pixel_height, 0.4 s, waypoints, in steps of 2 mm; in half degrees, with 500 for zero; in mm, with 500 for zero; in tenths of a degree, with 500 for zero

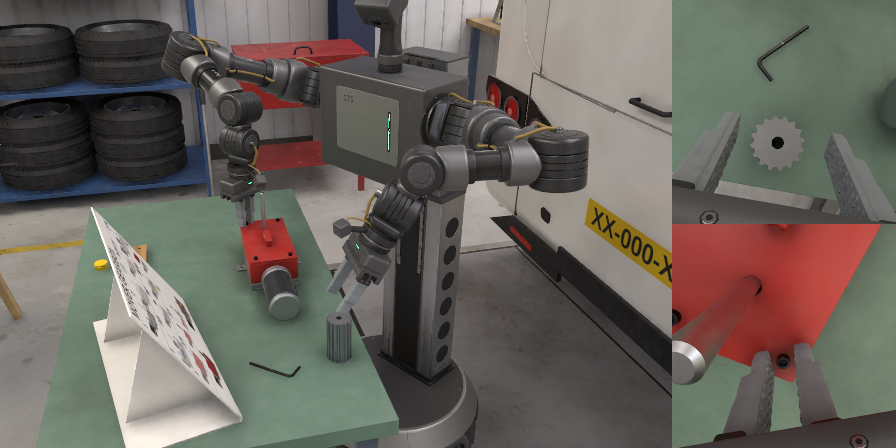R -232 706 1445, 0 100 0, -63 0 -78, 17. L 1 656 1010, -51 85 -12, -24 0 97, 65. Base. Camera 1633, 0 45 90, 100 1 0

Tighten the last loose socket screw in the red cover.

R245219463500402500483 L338296489 B500500500
